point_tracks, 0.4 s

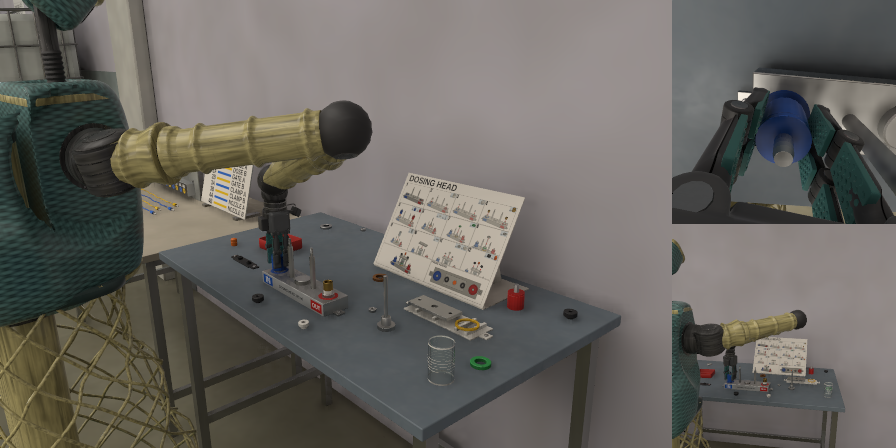R -163 99 1693, 4 95 30, 43 26 -86, 38. Base. Camera 668, -4 -95 -30
0: (275.2, 217.4, 1.657)
1: (274.5, 254.4, 1.718)
2: (281.5, 260.6, 1.668)
base: (0.000, 0.000, 0.000)

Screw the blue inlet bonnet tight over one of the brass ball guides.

0: (274.5, 216.8, 1.657)
1: (281.5, 254.0, 1.715)
2: (273.0, 260.1, 1.669)
